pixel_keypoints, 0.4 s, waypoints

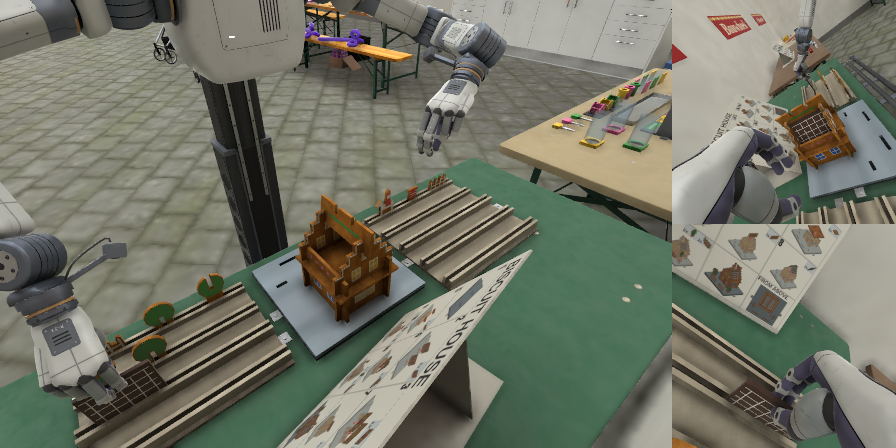R -346 247 544, 4 78 63, 59 49 -64, 2, tips 15 38 124, 24 55 126, 6 55 125, -10 40 59, -21 40 53. L 202 -164 741, -10 87 48, 62 -32 72, 31, tips 15 -24 124, 24 -70 125, 6 -70 126, -10 -40 66, -21 -39 59. Base. Camera 618, -4 -78 -63

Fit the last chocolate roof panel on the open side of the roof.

R245611454283682456286694462t502517494i498491497m500493497r500501498l500501498 L608294501600380503587387497t500500500i500500500m500500500r500500500l499500499 B500500500
